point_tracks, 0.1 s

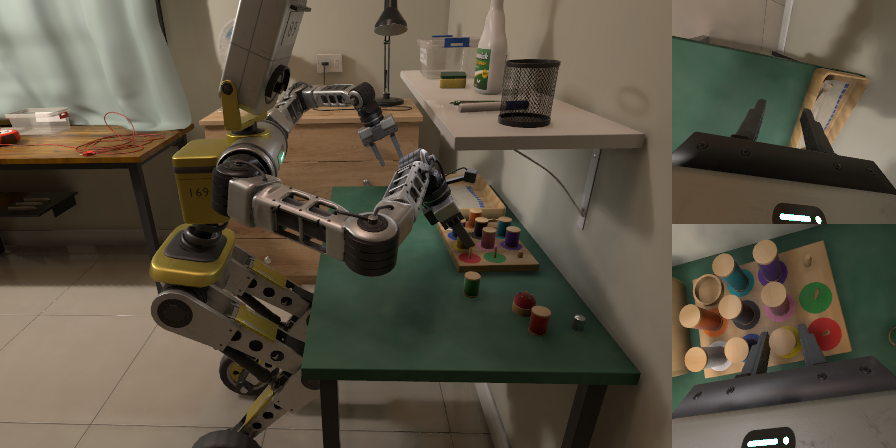R 294 32 988, 60 73 33, -2 42 -91, 39. L 169 -203 1345, 45 82 35, 89 -38 -24, 49. Base. Camera 1212, -3 -91 -42
0: (437.3, 197.1, 0.949)
1: (461.7, 231.3, 1.015)
2: (468.1, 243.0, 0.962)
10: (373.6, 121.8, 1.302)
11: (400.2, 152.2, 1.336)
12: (379.5, 161.7, 1.353)
base: (0.000, 0.000, 0.000)

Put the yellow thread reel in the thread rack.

0: (437.3, 196.8, 0.949)
1: (461.7, 231.0, 1.015)
2: (468.2, 242.7, 0.961)
